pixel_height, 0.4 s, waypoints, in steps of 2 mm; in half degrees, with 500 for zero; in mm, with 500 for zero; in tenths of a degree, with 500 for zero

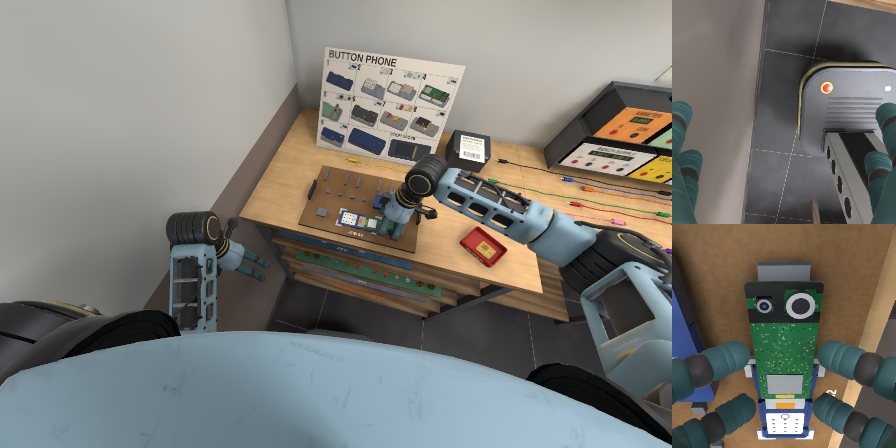R 138 558 327, -20 98 6, -27 0 -96, 35, tips 19 -26 110, 19 26 110, -19 25 110, -19 -25 110. L -263 586 202, 0 100 0, 99 0 -12, 112, tips 19 66 131, 19 -66 131, -19 -66 131, -19 66 131. Base. Camera 1439, 0 86 50, 100 0 0

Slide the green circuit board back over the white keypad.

R382226432500500500499t500499500i500500500m500500500r500501500 L238268427500500500500 B500500500
